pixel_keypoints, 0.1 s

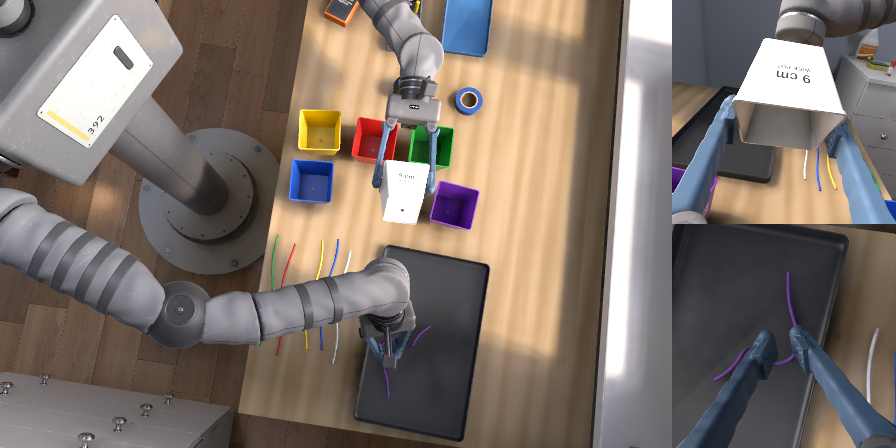R 107 260 1109, 10 62 78, -98 19 -3, 14. L 126 -77 1019, -14 99 -8, -99 -13 3, 83. Camera 1211, 0 -16 -99

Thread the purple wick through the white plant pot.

R547649512557689511541693511 L574345500541433500591443500
